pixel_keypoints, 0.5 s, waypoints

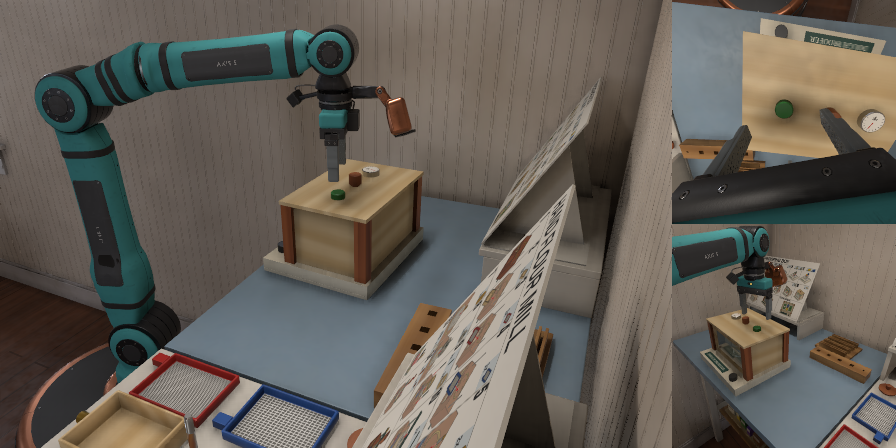R 3 -115 1088, 3 90 43, 14 -43 89, 90. Base. Camera 616, -2 -90 -44

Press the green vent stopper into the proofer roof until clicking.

R498278476495385476503360478
